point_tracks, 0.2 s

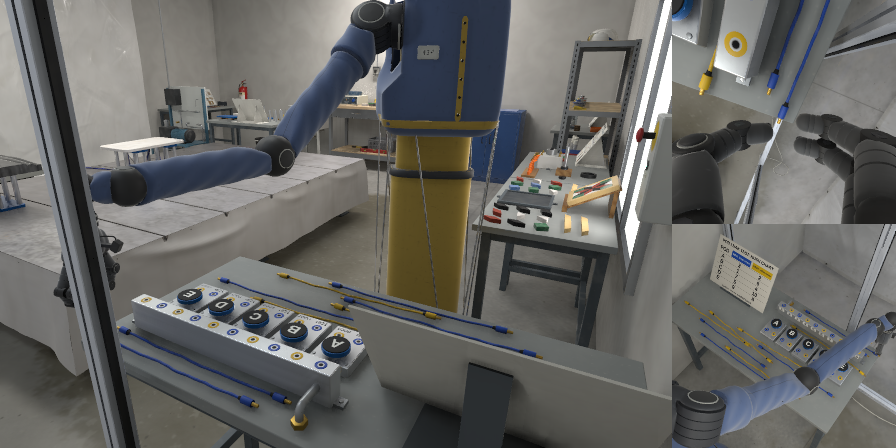R -560 177 1008, -4 95 31, -20 30 -93, 24, tips 0 -24 159, 15 23 160, -15 23 160. Base. Camera 605, 0 -94 -34
0: (86.3, 251.0, 0.970)
1: (100.2, 294.8, 1.029)
2: (86.6, 303.6, 0.987)
3: (0.000, -0.024, 0.159)
4: (0.015, 0.023, 0.160)
5: (-0.015, 0.023, 0.160)
base: (0.000, 0.000, 0.000)

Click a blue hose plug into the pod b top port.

0: (85.2, 253.0, 0.969)
1: (101.9, 296.4, 1.028)
2: (85.9, 305.1, 0.989)
4: (0.015, 0.023, 0.161)
5: (-0.015, 0.023, 0.161)
